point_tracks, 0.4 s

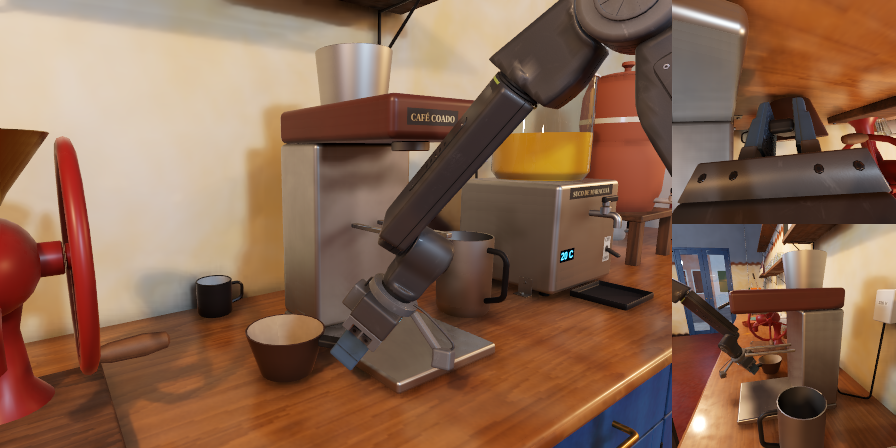R 19 179 609, -52 78 36, -39 15 -91, 22. Camera 333, -1 -99 -16
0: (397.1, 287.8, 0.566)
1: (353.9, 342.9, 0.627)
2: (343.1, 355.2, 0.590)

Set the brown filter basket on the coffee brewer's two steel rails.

0: (420.0, 231.7, 0.544)
1: (370.0, 297.1, 0.595)
2: (365.6, 301.8, 0.577)
